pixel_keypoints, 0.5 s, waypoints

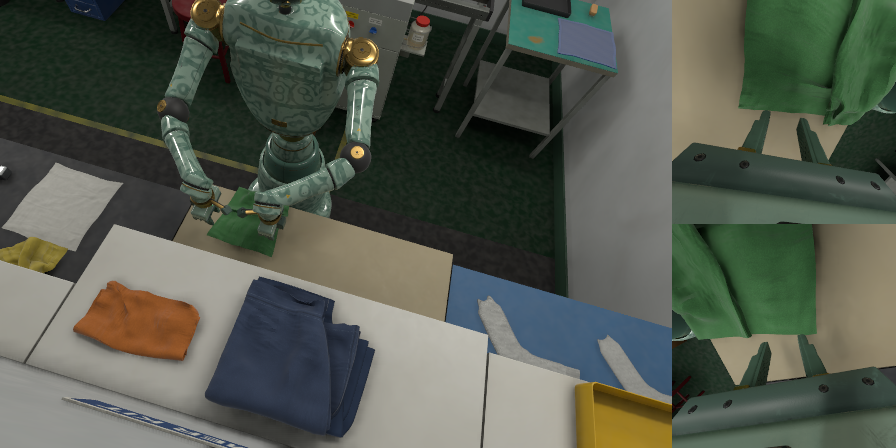R -414 -27 1247, -8 40 91, -26 87 -41, 38. L -211 24 1246, -8 40 91, 27 -88 40, 38. Base. Camera 1198, 10 -45 -89

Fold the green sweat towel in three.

R367467494378483494371506491 L431496492437507493430534487 B500500500
